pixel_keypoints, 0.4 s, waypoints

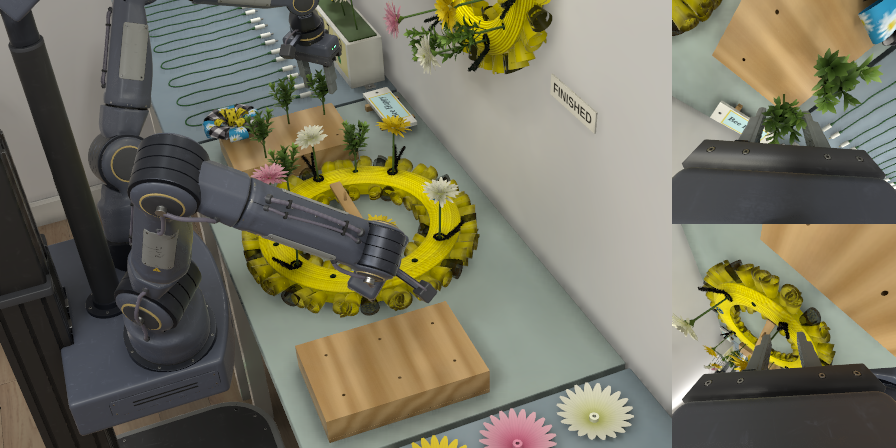R 70 77 1586, 5 18 98, -51 85 -13, 37. L -33 -296 2054, 17 70 69, -84 -27 48, 50. Base. Camera 1136, -10 -79 -61

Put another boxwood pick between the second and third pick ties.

R541553500 L472212496471279496495287497
